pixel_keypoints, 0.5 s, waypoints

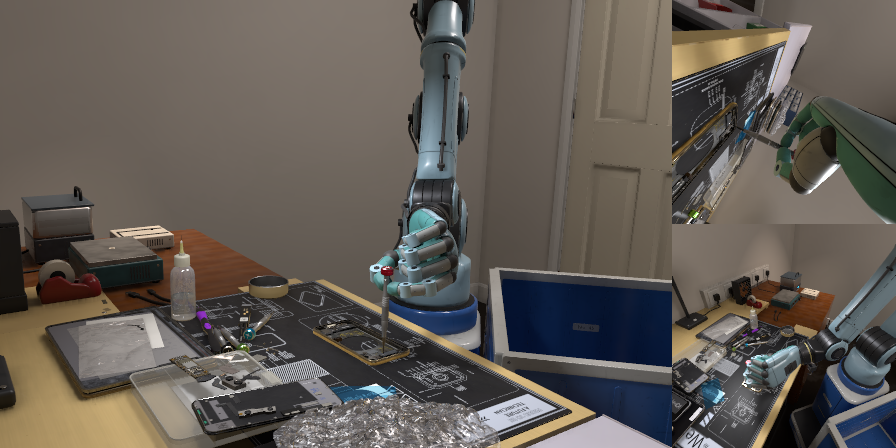R 63 85 847, -78 34 -52, 61 21 -77, 0, tips 21 45 128, 22 65 130, 8 53 75, -12 51 66, -26 49 60. Camera 361, 2 -98 -21

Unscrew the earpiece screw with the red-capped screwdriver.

R586538527540593496553597502t501507496i501493495m500499501r500500501l501499501
